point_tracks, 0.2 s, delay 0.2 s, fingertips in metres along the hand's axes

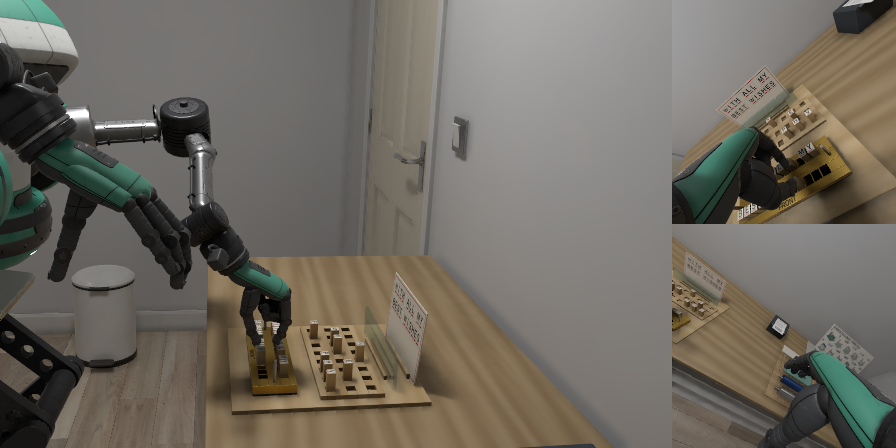R -216 46 719, -4 97 26, 99 1 11, 96, tips 15 -12 123, 21 106 124, 4 106 125, -13 107 122, -28 104 102. L -117 191 1217, -5 96 27, -98 1 -20, 8, tips 15 -30 124, 15 -63 125, 7 -44 67, -10 -40 60, -22 -41 54. Base. Camera 579, 4 -97 -26
0: (113.5, 150.0, 0.688)
1: (57.5, 269.1, 0.712)
2: (177.2, 269.8, 0.725)
3 thumb: (0.015, -0.012, 0.123)
4 index: (0.021, 0.106, 0.124)
5 middle: (0.004, 0.106, 0.125)
6 ring: (-0.013, 0.107, 0.122)
7 little: (-0.028, 0.104, 0.102)
10: (267.5, 269.1, 1.184)
11: (257.4, 336.6, 1.214)
12: (274.2, 336.0, 1.220)
13 thumb: (0.015, -0.030, 0.124)
14 index: (0.015, -0.063, 0.125)
15 middle: (0.007, -0.044, 0.067)
16 ring: (-0.010, -0.040, 0.060)
17 little: (-0.022, -0.041, 0.054)
base: (0.000, 0.000, 0.000)

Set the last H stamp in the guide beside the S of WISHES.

0: (113.7, 150.3, 0.688)
1: (57.6, 269.3, 0.712)
2: (177.4, 270.1, 0.725)
10: (311.6, 269.5, 1.163)
11: (300.1, 338.6, 1.192)
12: (317.8, 338.0, 1.197)
14 index: (0.015, -0.064, 0.125)
15 middle: (0.006, -0.044, 0.073)
16 ring: (-0.010, -0.040, 0.064)
17 little: (-0.021, -0.039, 0.059)
